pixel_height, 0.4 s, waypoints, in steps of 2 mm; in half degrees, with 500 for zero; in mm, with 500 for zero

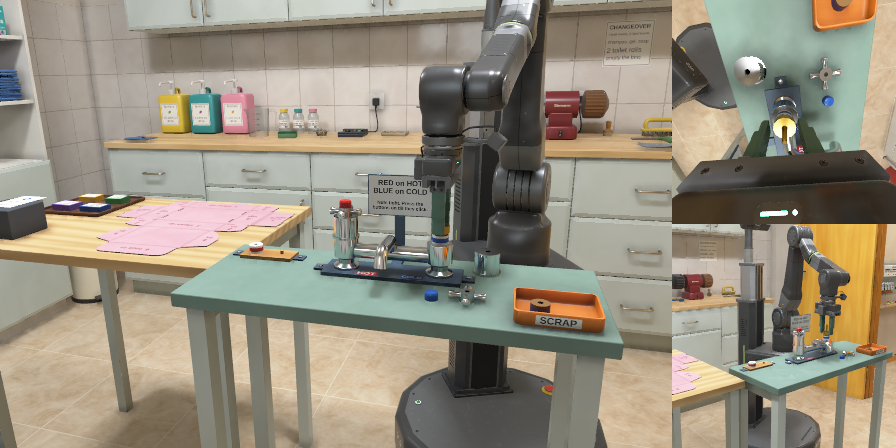R 174 254 889, 0 100 0, -35 0 -94, 40. Camera 1175, -1 27 96, 100 3 0

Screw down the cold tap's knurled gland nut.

R440223460500487500479
